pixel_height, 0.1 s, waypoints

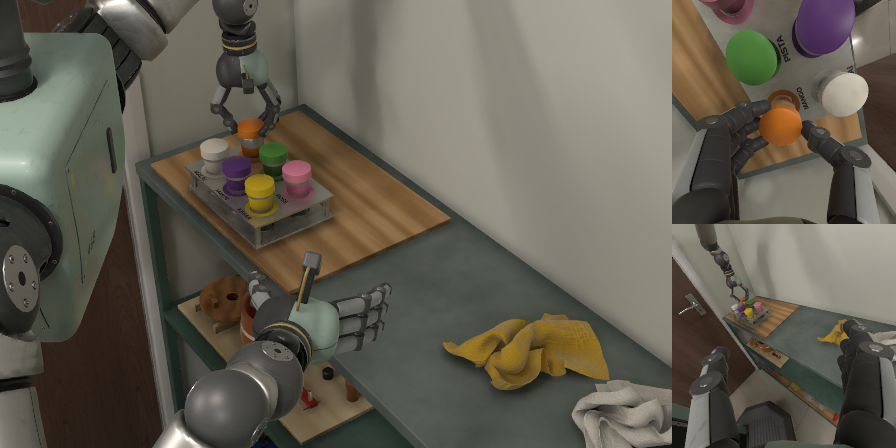R -39 804 991, 20 31 93, 96 13 -25, 126, tips 0 -75 145, 23 74 147, 0 74 147, -23 74 147. L -179 996 1714, 3 100 -3, -99 3 -12, 43, tips 0 27 144, 23 -23 146, 0 -33 147, -23 -24 145. Base. Camera 1122, -1 58 81, 100 2 0

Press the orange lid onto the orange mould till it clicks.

R317294318500500500500 L248127118500500500486t500473488i500512496m500527493r500512496 B500500500
